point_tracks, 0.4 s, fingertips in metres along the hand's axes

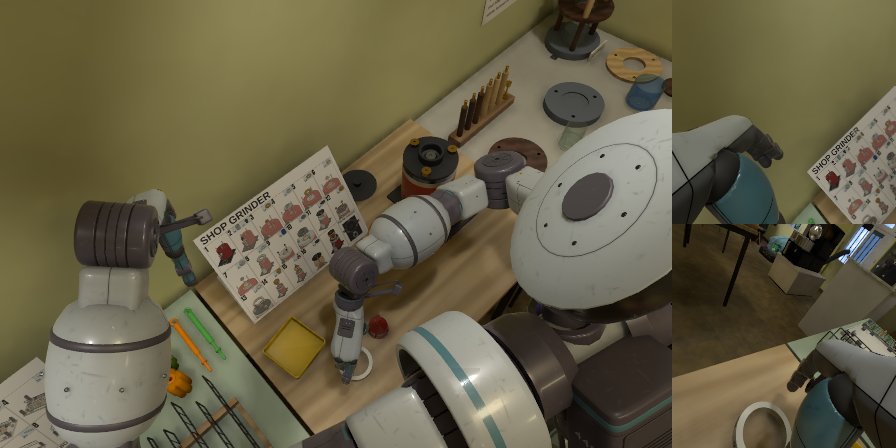R 42 315 1143, 9 52 85, -31 82 -48, 70, tips 21 -3 153, 22 119 155, 9 55 93. L -281 36 833, 9 53 84, 45 73 -51, 119, tips 21 14 152, 30 -130 154, 6 -130 154. Base. Camera 1208, -9 -53 -85
0: (349.2, 337.7, 1.041)
1: (357.6, 336.1, 1.164)
2: (346.9, 371.5, 1.122)
3 thumb: (0.021, -0.003, 0.153)
4 index: (0.022, 0.119, 0.155)
5 middle: (0.009, 0.055, 0.093)
10: (146.1, 205.5, 0.731)
11: (186.6, 274.9, 0.798)
12: (164.3, 214.9, 0.868)
13 thumb: (0.021, 0.014, 0.152)
14 index: (0.030, -0.130, 0.154)
15 middle: (0.006, -0.130, 0.154)
base: (0.000, 0.000, 0.000)

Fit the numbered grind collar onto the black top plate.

0: (350.5, 339.7, 1.045)
1: (358.6, 338.1, 1.168)
2: (347.9, 373.5, 1.125)
5 middle: (0.009, 0.055, 0.092)
10: (146.2, 205.2, 0.732)
11: (186.8, 274.6, 0.798)
12: (164.5, 214.7, 0.868)
